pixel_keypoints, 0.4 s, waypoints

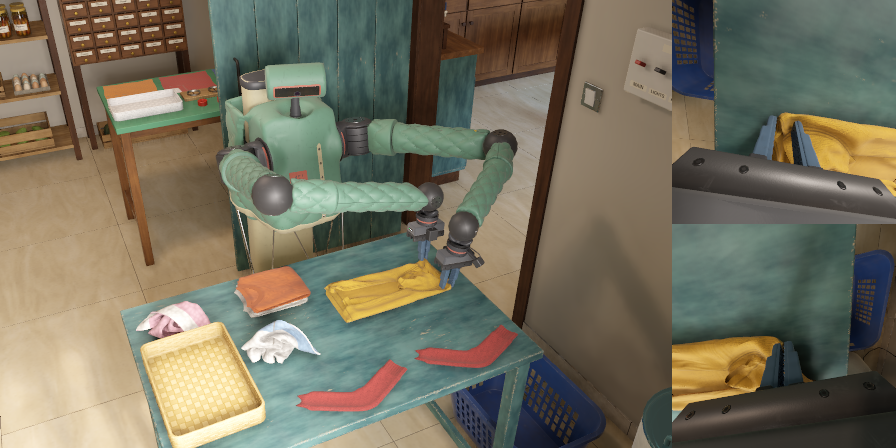R 278 102 2141, -3 89 45, 89 -18 41, 3. L 342 183 2065, -15 85 51, -89 11 -45, 22. Base. Camera 1282, -1 -84 -54

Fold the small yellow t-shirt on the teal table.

R589496500583547501587546499 L617540500604590501612587499 B500500500
